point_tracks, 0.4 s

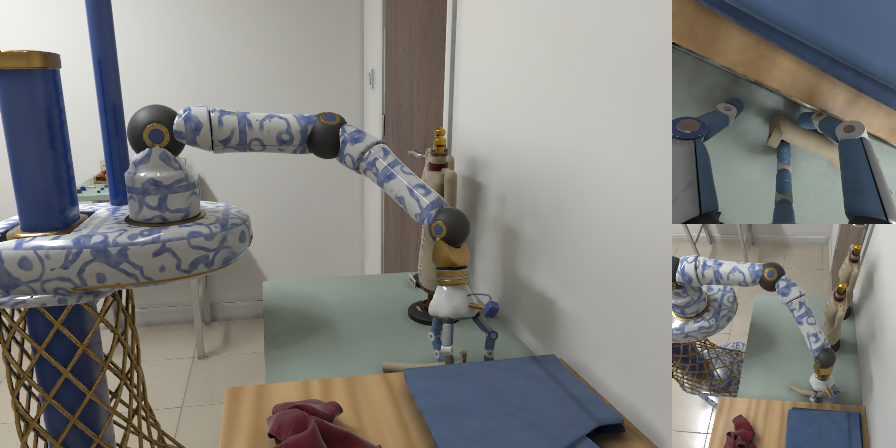R 222 257 1004, 7 100 6, -100 7 -4, 60, tips 0 -58 147, 23 14 146, -25 14 146. Base. Camera 533, -2 -97 -26
0: (452.2, 298.2, 0.996)
1: (477.1, 360.9, 1.006)
2: (434.3, 364.4, 1.002)
3: (0.000, -0.058, 0.147)
4: (0.023, 0.014, 0.146)
5: (-0.025, 0.014, 0.146)
base: (0.000, 0.000, 0.000)

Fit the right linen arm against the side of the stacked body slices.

0: (452.2, 298.8, 0.997)
1: (476.4, 361.5, 1.006)
2: (435.0, 365.0, 1.003)
3: (0.000, -0.059, 0.147)
4: (0.022, 0.013, 0.146)
5: (-0.023, 0.013, 0.148)
